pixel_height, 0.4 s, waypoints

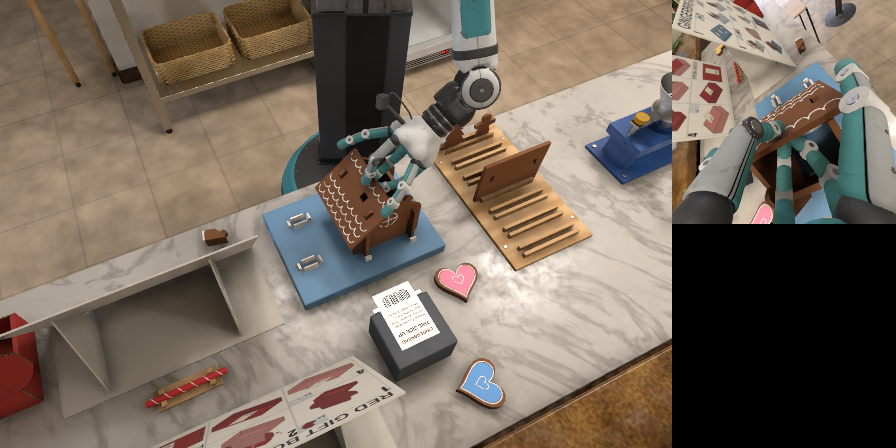R 56 755 600, -71 61 -34, 56 79 26, 9, tips 0 -12 147, 89 -29 145, 8 10 146, -7 10 146, -89 -29 145. Base. Camera 927, -1 83 55, 100 2 0

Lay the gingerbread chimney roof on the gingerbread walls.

R371180171500500500512t500493499i520494488m503505500r497505500l479494487
